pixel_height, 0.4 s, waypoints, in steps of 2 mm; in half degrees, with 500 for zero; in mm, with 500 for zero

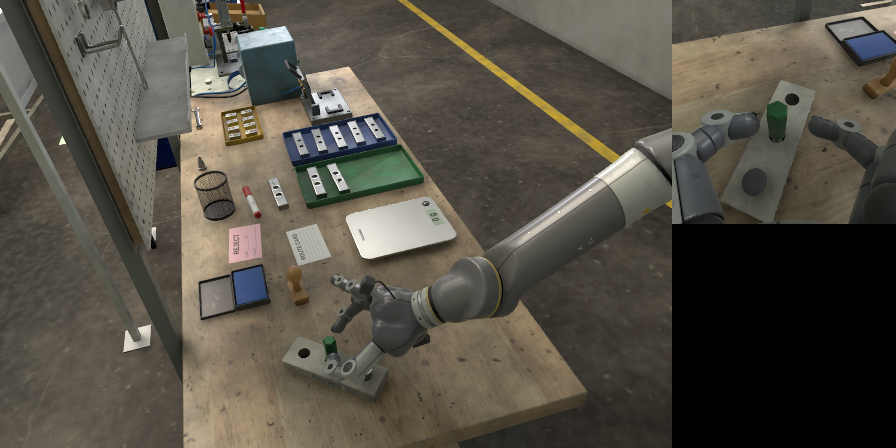R -78 702 563, -84 53 12, 14 0 99, 48, tips 0 -36 158, 30 123 159, 0 34 161, -30 124 157. Camera 1669, -6 62 78, 99 10 0

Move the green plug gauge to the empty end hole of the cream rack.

R327345483500500500486t500509500i500502499m500492499r500500500
